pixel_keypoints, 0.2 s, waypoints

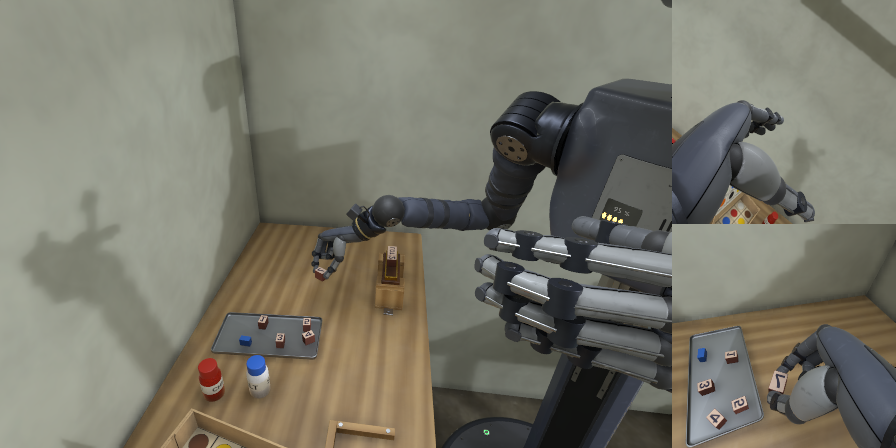R -36 113 980, -36 93 10, -74 -35 58, 11, tips 15 27 124, 16 61 126, 6 45 64, -10 42 56, -22 41 51. L 145 10 270, -59 -28 76, 80 -12 59, 96, tips 15 12 123, 21 -106 124, 4 -106 125, -13 -107 122, -28 -104 102. Base. Camera 737, -1 -86 -51

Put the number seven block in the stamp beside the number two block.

R517489522507560519500556510t502514497i502486496m500500500r500500500l500500500 L911643499750505499666541499 B500500500
